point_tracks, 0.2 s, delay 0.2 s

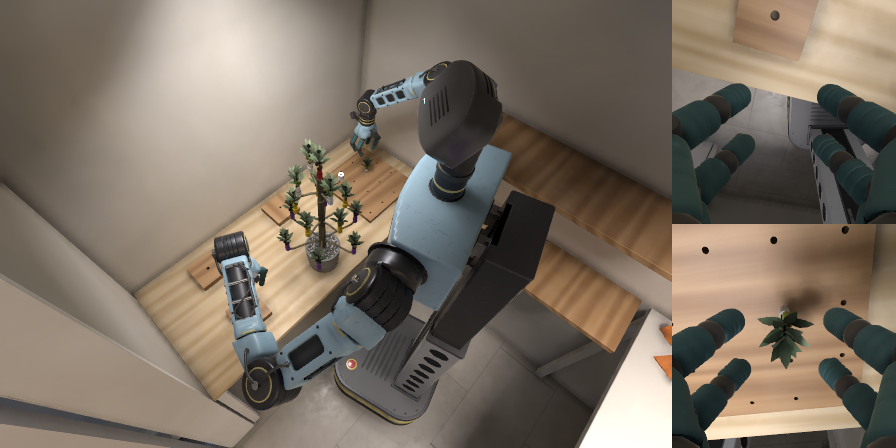R 114 -308 1483, 0 56 83, 78 -51 35, 46, tips 18 -31 131, 19 31 131, -19 32 131, -19 -31 131. L -241 178 1030, -1 56 83, 50 -72 49, 39, tips 19 28 131, 19 -28 131, -19 -28 131, -19 28 131. Base. Camera 1201, 1 -56 -83
0: (365.5, 123.5, 1.384)
1: (357.1, 150.4, 1.472)
2: (369.5, 143.1, 1.495)
3: (0.018, -0.031, 0.131)
4: (0.019, 0.031, 0.131)
5: (-0.019, 0.032, 0.131)
6: (-0.019, -0.031, 0.131)
10: (240.2, 266.8, 0.930)
11: (255.4, 278.1, 1.044)
12: (242.5, 295.0, 1.015)
13: (0.019, 0.028, 0.131)
14: (0.019, -0.028, 0.131)
15: (-0.019, -0.028, 0.131)
16: (-0.019, 0.028, 0.131)
base: (0.000, 0.000, 0.000)

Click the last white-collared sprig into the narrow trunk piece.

0: (367.9, 131.0, 1.397)
1: (359.4, 157.3, 1.485)
2: (371.8, 149.9, 1.508)
4: (0.019, 0.032, 0.131)
5: (-0.019, 0.031, 0.131)
10: (240.1, 266.8, 0.930)
11: (255.5, 278.1, 1.044)
12: (242.5, 295.0, 1.015)
14: (0.019, -0.028, 0.132)
15: (-0.019, -0.028, 0.132)
